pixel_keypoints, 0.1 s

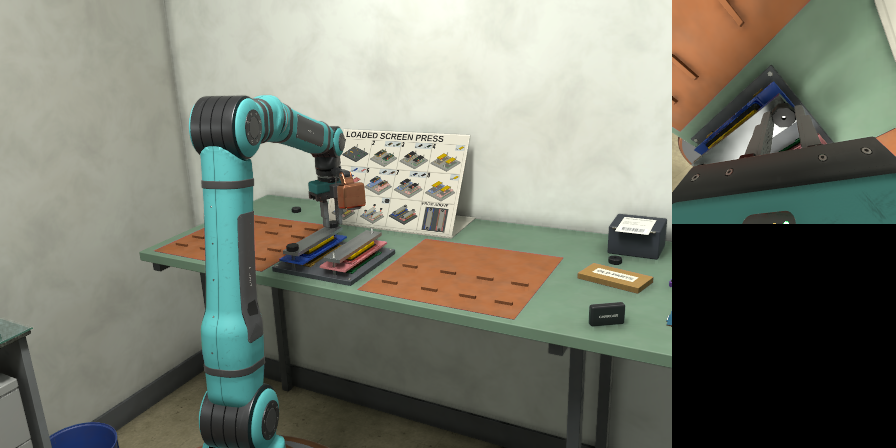R -9 -8 1935, 7 95 32, 85 -23 48, 31. Base. Camera 683, -7 -95 -32

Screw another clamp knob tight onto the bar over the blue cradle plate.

R492432500488495507503493494
